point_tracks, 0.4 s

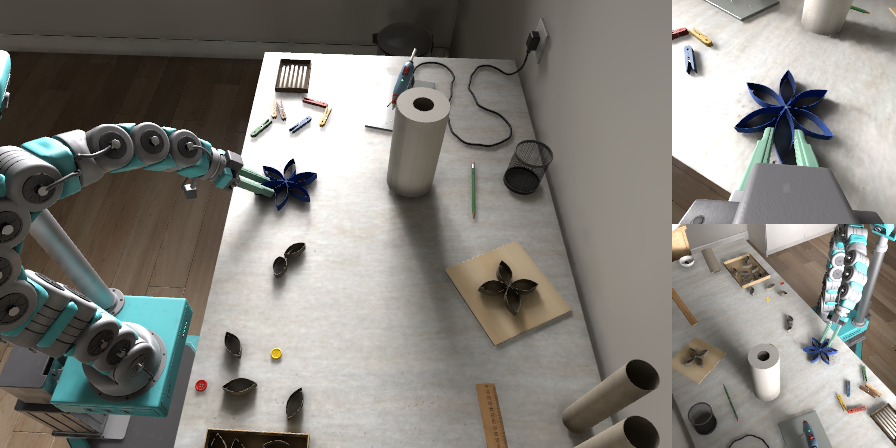R -161 -87 1120, 65 24 72, 34 76 -56, 27. Camera 895, 0 -59 -81
0: (222.3, 168.7, 1.033)
1: (262.5, 178.1, 1.133)
2: (267.7, 192.6, 1.107)

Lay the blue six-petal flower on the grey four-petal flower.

0: (219.3, 159.2, 0.995)
1: (261.4, 170.3, 1.094)
2: (266.5, 184.8, 1.068)
